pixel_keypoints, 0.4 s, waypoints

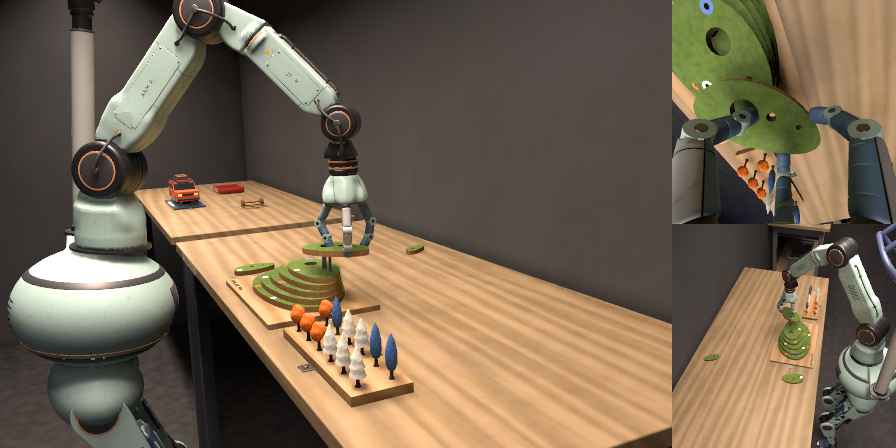R 23 45 1240, 5 98 19, 88 5 -48, 64, tips 0 -39 146, 35 20 146, -35 19 146. Base. Camera 397, -4 -98 -19

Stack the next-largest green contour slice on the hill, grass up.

R488445513484525520499534505t500507498i489494497m511495498 B500500500
